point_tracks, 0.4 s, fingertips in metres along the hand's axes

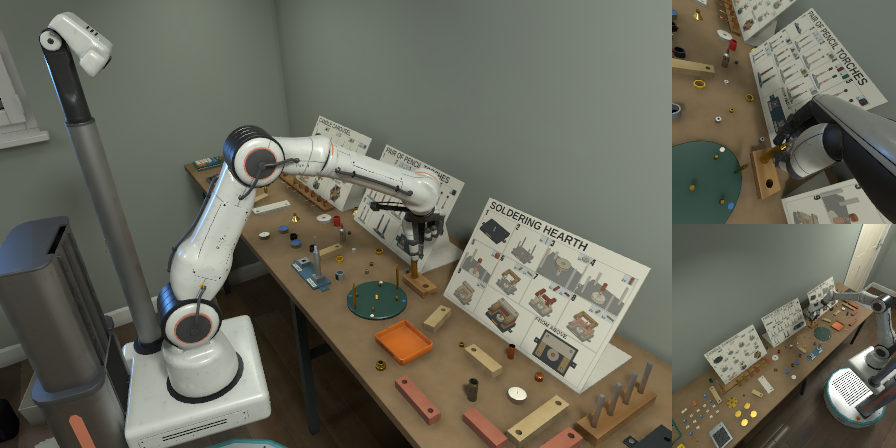R 226 81 1337, 7 88 48, 22 -48 85, 9, tips 21 49 176, 34 82 178, 9 77 177, -14 57 90, -30 56 81. Base. Camera 827, -7 -88 -48
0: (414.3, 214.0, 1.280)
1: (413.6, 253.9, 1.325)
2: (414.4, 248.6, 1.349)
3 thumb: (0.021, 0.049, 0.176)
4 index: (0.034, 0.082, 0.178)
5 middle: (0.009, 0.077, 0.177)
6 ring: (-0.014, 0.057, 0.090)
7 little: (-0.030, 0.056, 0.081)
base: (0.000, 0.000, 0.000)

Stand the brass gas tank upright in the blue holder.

0: (414.4, 207.8, 1.271)
1: (413.8, 247.3, 1.320)
2: (414.3, 243.7, 1.337)
3 thumb: (0.022, 0.056, 0.175)
4 index: (0.033, 0.077, 0.177)
5 middle: (0.009, 0.075, 0.176)
6 ring: (-0.014, 0.058, 0.084)
7 little: (-0.030, 0.058, 0.076)
